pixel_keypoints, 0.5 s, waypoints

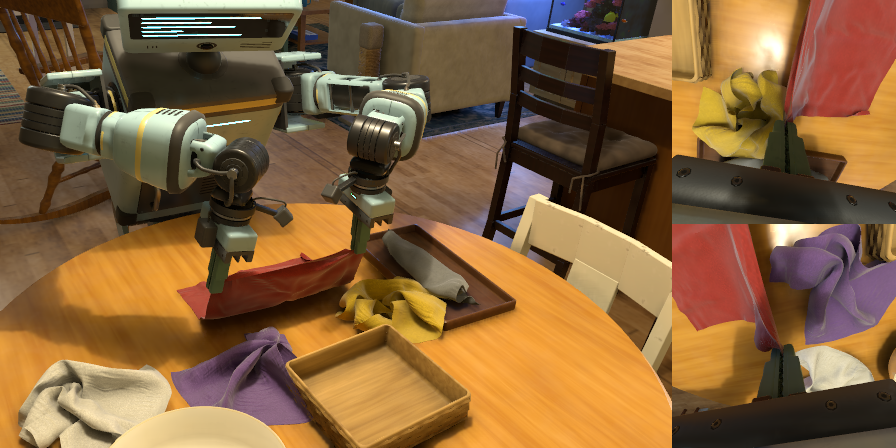R -193 95 1058, -26 87 41, 50 49 -71, 2. L 41 38 1187, -10 84 53, -50 -50 71, 2. Base. Camera 717, 5 -88 -47

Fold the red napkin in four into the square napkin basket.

R381462538367556532373568529 L515421530506505525515516522 B500500500
